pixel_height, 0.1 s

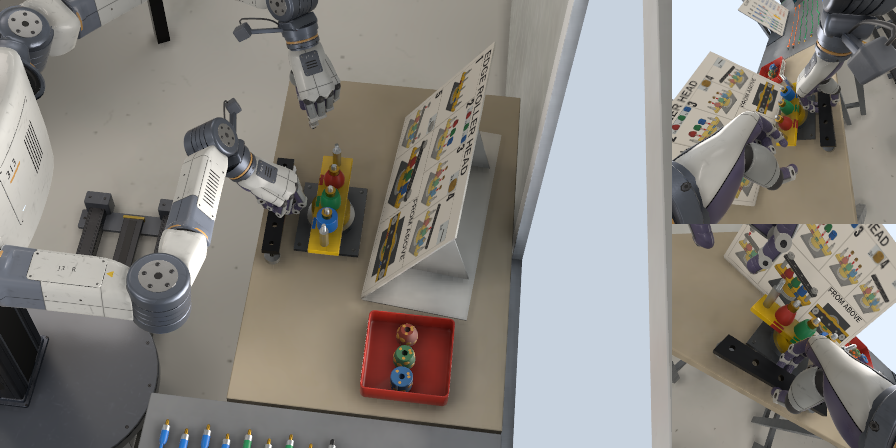R -121 1726 1146, -1 100 0, 99 1 -12, 27, tips 15 26 124, 24 67 125, 6 68 125, -10 40 62, -21 39 56. L -64 1632 1284, 0 100 0, -38 0 93, 17, tips 15 -24 124, 16 -70 126, 7 -43 74, -10 -40 66, -22 -39 59. Base. Camera 1768, -1 84 54, 100 1 0

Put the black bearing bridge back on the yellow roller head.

R281200080500500500486t501519495i499491497m500491497r500500497l501501499 L307112137t500500500i499499500m500500500r500500500l500500500 B500500500
